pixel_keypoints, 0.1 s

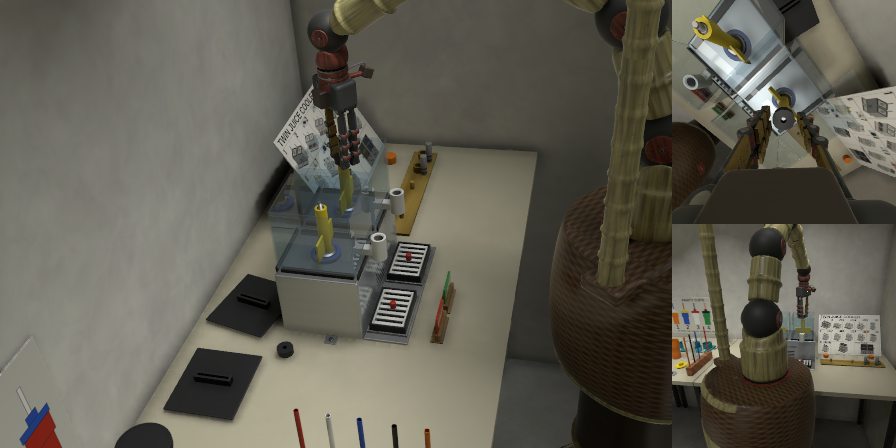R 13 -153 1700, 10 81 58, -58 -43 70, 43. Base. Camera 1164, -10 -81 -58

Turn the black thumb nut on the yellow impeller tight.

R499319500517397505492389495 B500500500
